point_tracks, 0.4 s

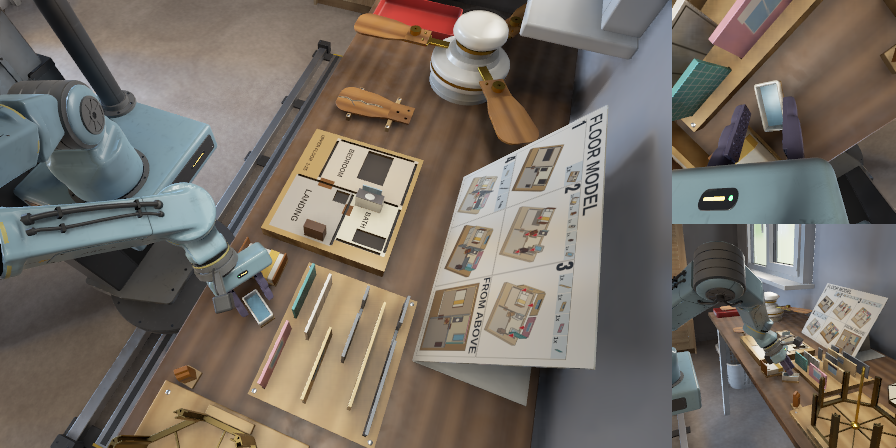R -157 143 654, 34 80 49, -80 52 -30, 39. Base. Camera 688, 0 -50 -87
0: (208.9, 252.6, 0.595)
1: (258.6, 296.2, 0.663)
2: (228.5, 316.3, 0.645)
base: (0.000, 0.000, 0.000)

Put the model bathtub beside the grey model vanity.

0: (213.2, 256.3, 0.610)
1: (261.3, 298.6, 0.678)
2: (231.9, 318.3, 0.661)
